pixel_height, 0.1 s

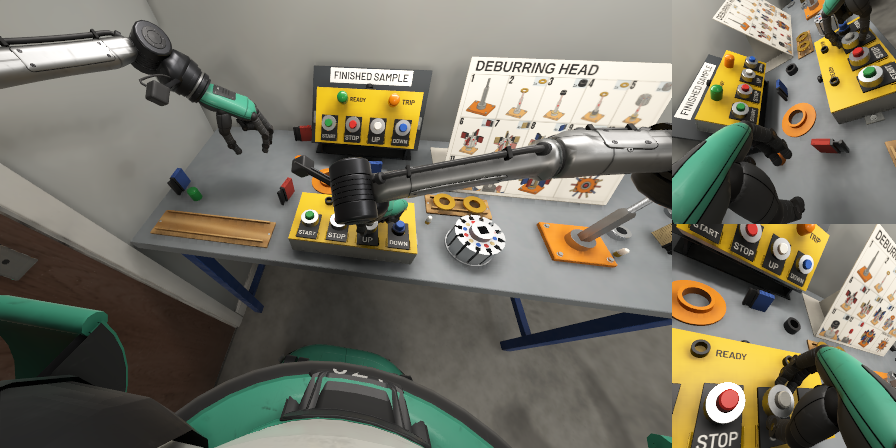R 65 390 272, -2 100 0, 60 1 80, 31, tips 14 23 124, 23 70 125, 6 68 125, -10 43 56, -22 42 51. L -207 329 452, -1 100 -1, -97 -1 -23, 46, tips 15 -16 124, 24 -77 126, 6 -77 126, -10 -40 66, -21 -39 60. Base. Head 9 49. Camera 463, -1 82 57, 100 2 0

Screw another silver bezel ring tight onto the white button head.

R368222074500562499485t504512498i499493499m500496499r500500501l501499500 L250146134500500500499t501500500i500500500m500501500r500500500l501500500 B500500500 E500500
